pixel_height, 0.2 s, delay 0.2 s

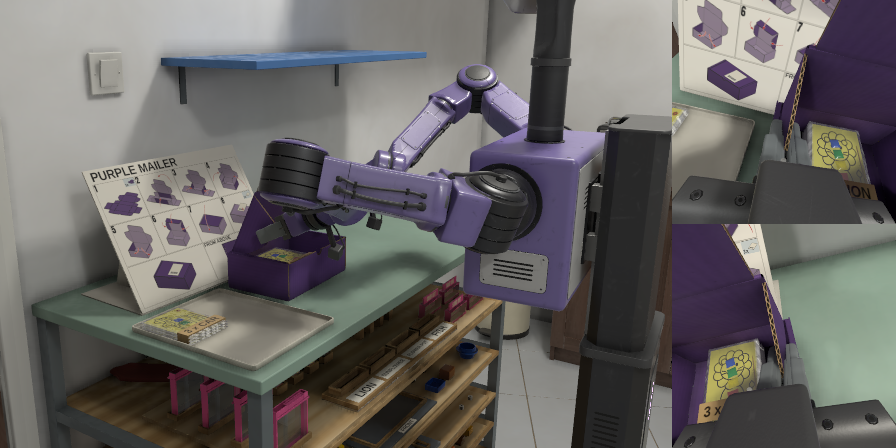R -36 404 1563, -69 56 46, 56 1 83, 6. L -141 407 1393, -77 46 45, 50 -2 87, 6. Base. Camera 536, 0 27 96, 100 0 0

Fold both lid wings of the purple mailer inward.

R319214129503499505494 L266237124502501505494 B500500500
